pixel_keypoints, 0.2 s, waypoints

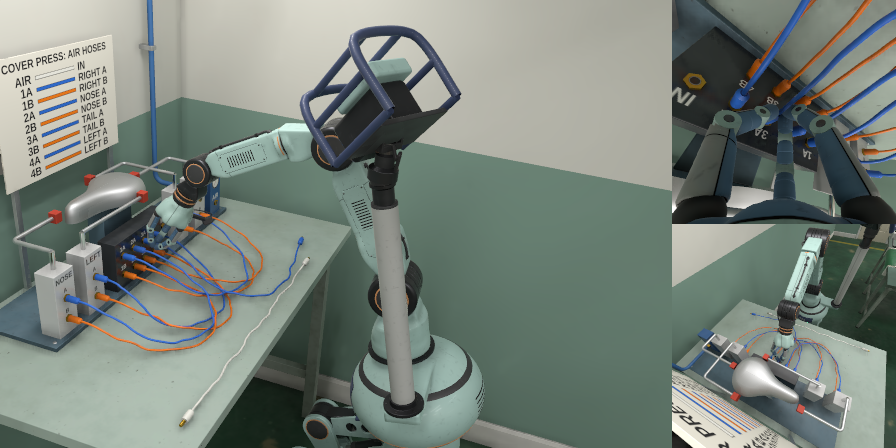R -464 47 1626, -57 70 42, -13 43 -89, 3, tips 0 -16 146, 8 2 149, -3 3 148. Base. Camera 919, 10 -89 -44

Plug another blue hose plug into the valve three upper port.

R343477500322525497320529502t500505498i486495493m509493494 B500500500
